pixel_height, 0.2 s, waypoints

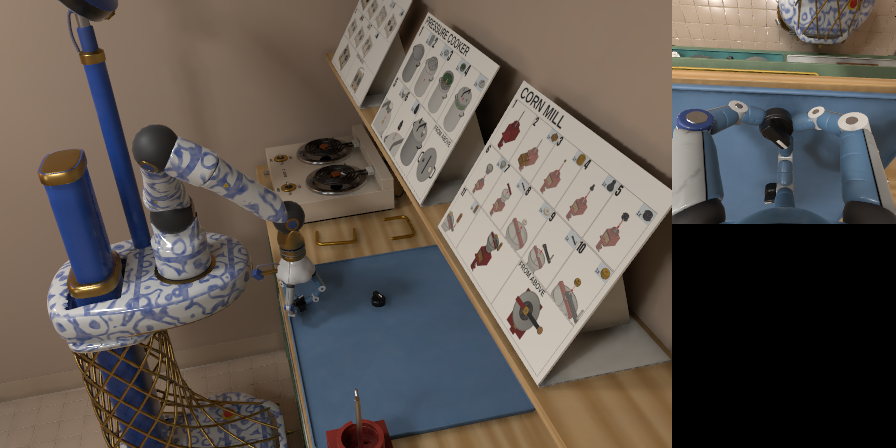R -164 1006 1298, 0 100 0, 29 0 96, 26, tips 0 -29 133, 13 10 132, -14 10 132. Base. Camera 1034, -4 52 86, 100 8 0

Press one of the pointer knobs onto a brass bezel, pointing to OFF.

R299287045500507500486t500529479i469479459m531479460 B500500500
